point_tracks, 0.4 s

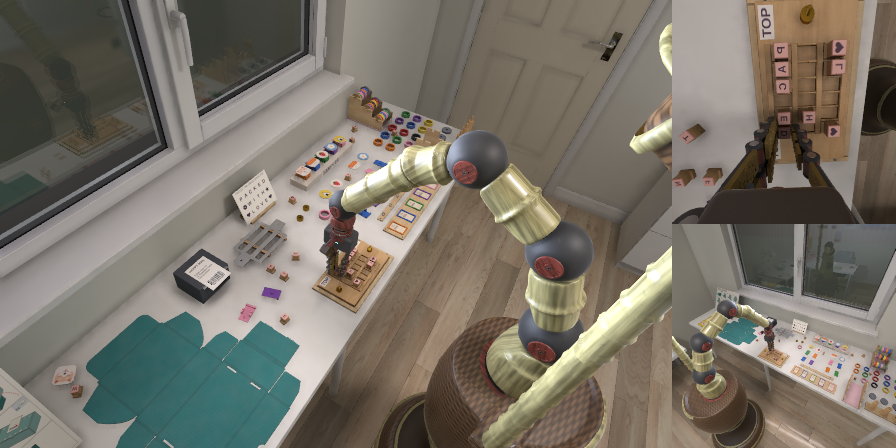R 5 142 1301, -6 70 71, 85 41 -33, 20. Base. Camera 1085, 7 -69 -72
0: (339.2, 242.7, 1.216)
1: (331.2, 265.0, 1.308)
2: (342.0, 270.7, 1.295)
base: (0.000, 0.000, 0.000)

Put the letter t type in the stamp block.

0: (339.1, 242.3, 1.214)
1: (329.5, 263.8, 1.308)
2: (343.5, 271.2, 1.291)
